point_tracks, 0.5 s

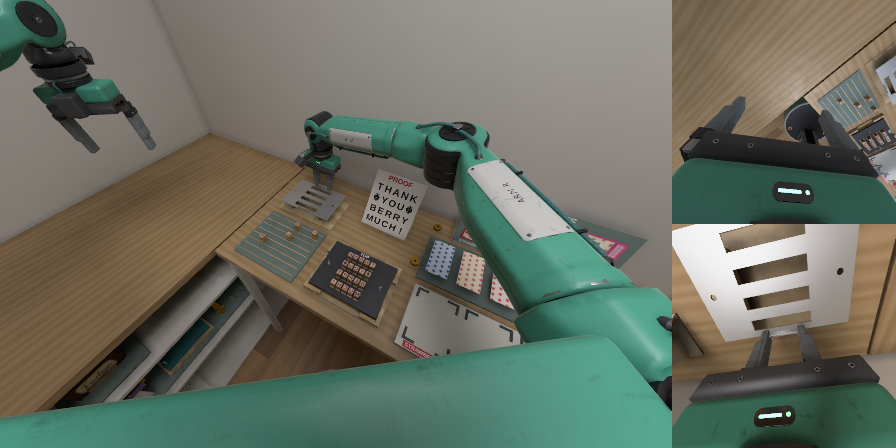R -44 -140 796, 0 64 77, -86 -38 32, 39. L -478 -176 497, 0 65 76, 99 -9 8, 110. Camera 563, 0 -65 -76
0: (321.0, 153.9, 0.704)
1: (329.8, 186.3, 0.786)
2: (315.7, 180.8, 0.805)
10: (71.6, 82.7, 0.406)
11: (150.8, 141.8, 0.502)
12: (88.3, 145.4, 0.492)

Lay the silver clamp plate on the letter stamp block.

0: (329.4, 163.2, 0.629)
1: (336.7, 197.4, 0.713)
2: (323.6, 192.2, 0.729)
10: (71.4, 82.6, 0.406)
11: (150.7, 141.7, 0.502)
12: (88.1, 145.4, 0.492)
